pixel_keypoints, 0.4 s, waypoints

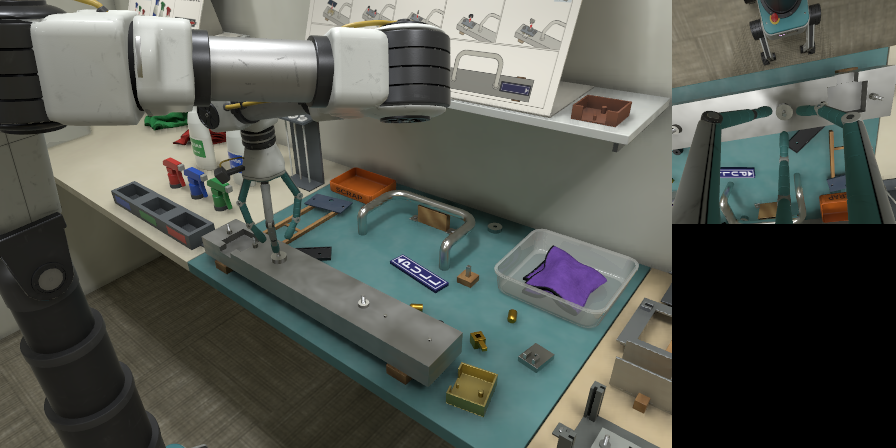R -119 31 1039, 8 85 52, -11 -51 85, 42, tips 0 -27 199, 24 14 199, -24 14 199. Base. Camera 672, -8 -85 -52

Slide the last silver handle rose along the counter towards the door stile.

R428425488437520491438497487t500500500i499499500m501500500 B501500500
